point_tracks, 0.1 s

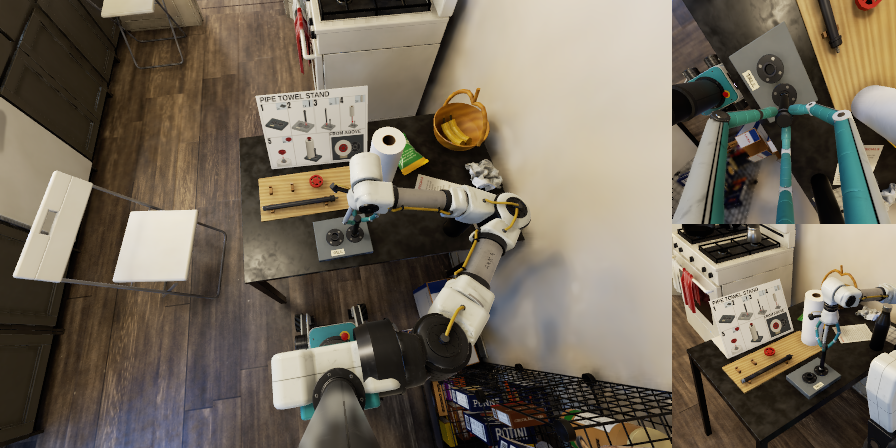R 72 -17 970, 0 38 93, 74 -63 26, 23, tips 0 -18 199, 16 5 199, -14 12 199. Camera 1075, 0 -37 -93
0: (359.2, 202.0, 0.859)
1: (351.7, 221.8, 0.965)
2: (360.7, 213.9, 0.976)
3: (0.000, -0.018, 0.199)
4: (0.016, 0.005, 0.199)
5: (-0.014, 0.012, 0.199)

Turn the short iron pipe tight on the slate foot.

0: (359.6, 201.8, 0.859)
1: (351.9, 221.7, 0.964)
2: (361.3, 213.6, 0.975)
4: (0.016, 0.007, 0.199)
5: (-0.015, 0.012, 0.199)
